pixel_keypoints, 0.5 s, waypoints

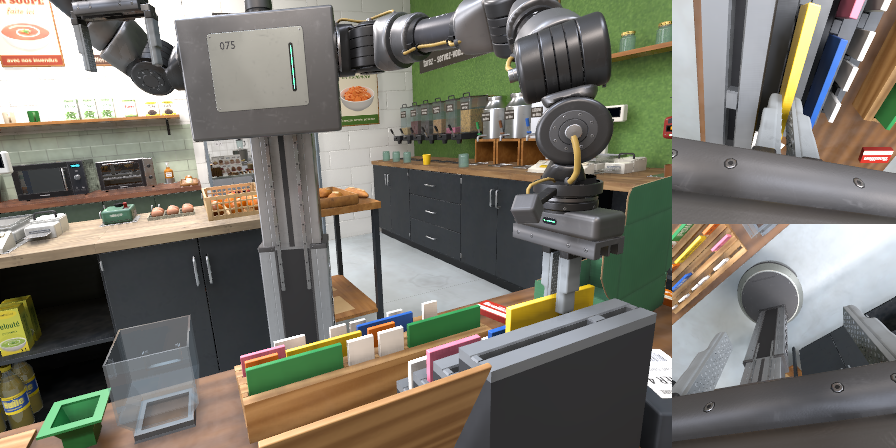R -377 -288 674, 8 97 23, -100 7 4, 110. L 281 96 480, 7 97 23, -36 -19 91, 7. Base. Camera 447, -8 -97 -23

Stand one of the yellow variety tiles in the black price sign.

R273147500 L727489507713621500727631513 B500500500
